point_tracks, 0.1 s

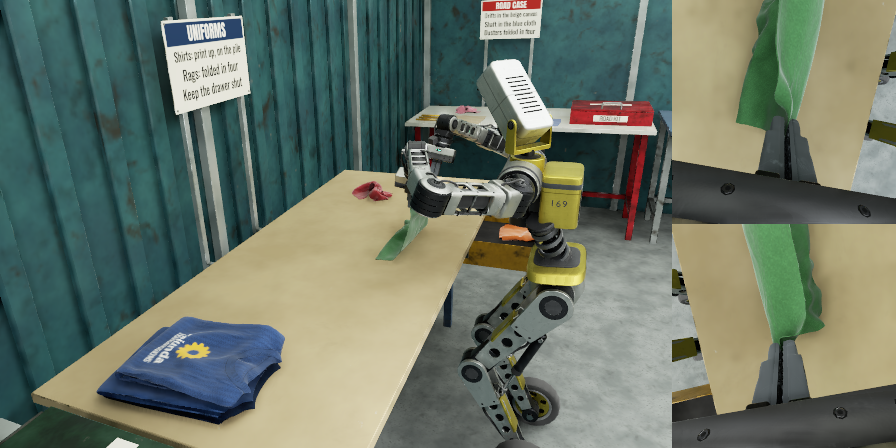R 352 -163 1967, -23 97 12, -91 -26 32, 2. L 246 -66 1744, 4 72 69, 91 26 -32, 2. Base. Camera 1620, -5 -93 -37
0: (439.9, 146.1, 1.953)
1: (434.4, 179.1, 1.964)
2: (428.6, 177.7, 1.971)
10: (413.5, 173.7, 1.661)
11: (414.5, 203.6, 1.741)
12: (407.8, 201.9, 1.748)
base: (0.000, 0.000, 0.000)

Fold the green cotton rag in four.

0: (442.9, 148.8, 1.953)
1: (439.8, 182.1, 1.961)
2: (434.1, 181.2, 1.968)
10: (417.0, 176.9, 1.660)
11: (420.7, 207.0, 1.737)
12: (414.1, 205.9, 1.744)
